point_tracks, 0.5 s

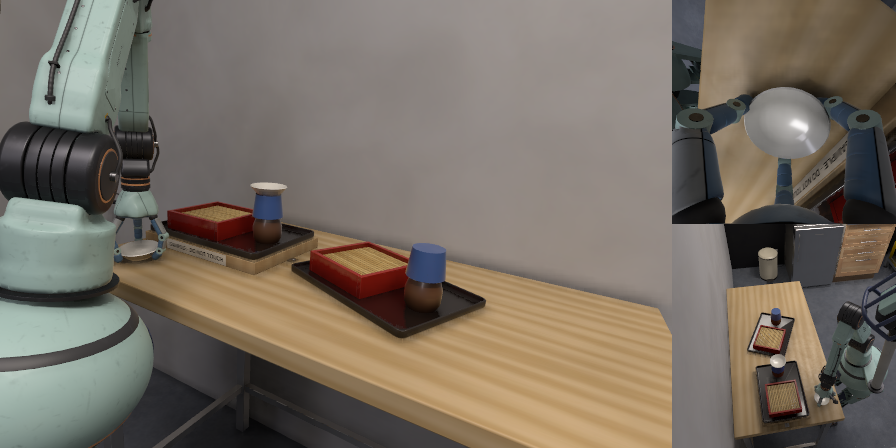R -461 66 954, -8 96 26, 57 -16 81, 68, tips 0 -46 146, 35 21 146, -34 21 146. Base. Camera 355, 8 -96 -25
0: (135.5, 200.9, 0.923)
1: (118.7, 255.5, 0.918)
2: (155.1, 247.1, 0.989)
3: (0.000, -0.046, 0.146)
4: (0.035, 0.021, 0.146)
5: (-0.034, 0.021, 0.146)
base: (0.000, 0.000, 0.000)

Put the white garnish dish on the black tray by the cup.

0: (159.6, 183.3, 0.898)
1: (141.8, 239.2, 0.892)
2: (177.9, 232.2, 0.964)
3: (0.000, -0.045, 0.146)
4: (0.035, 0.019, 0.146)
5: (-0.036, 0.020, 0.146)
